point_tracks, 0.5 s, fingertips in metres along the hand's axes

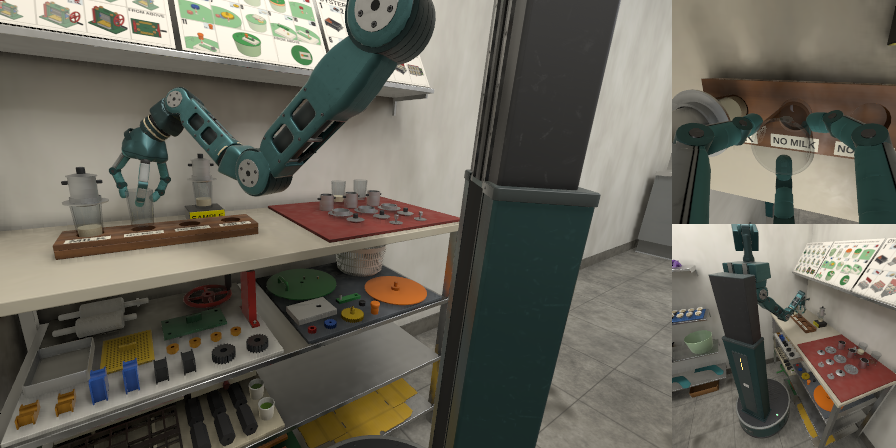R -470 -66 773, -28 93 24, 96 26 10, 51, tips 0 -33 152, 30 17 152, -29 17 152. Base. Camera 266, 3 -96 -26
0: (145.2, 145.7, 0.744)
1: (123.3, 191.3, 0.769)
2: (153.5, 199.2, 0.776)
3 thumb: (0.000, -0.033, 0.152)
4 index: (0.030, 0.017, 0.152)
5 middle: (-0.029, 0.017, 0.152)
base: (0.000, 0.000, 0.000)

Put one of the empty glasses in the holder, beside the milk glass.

0: (146.2, 155.0, 0.750)
1: (127.5, 200.8, 0.776)
2: (151.4, 207.0, 0.782)
3 thumb: (0.000, -0.030, 0.151)
4 index: (0.026, 0.015, 0.151)
5 middle: (-0.025, 0.015, 0.151)
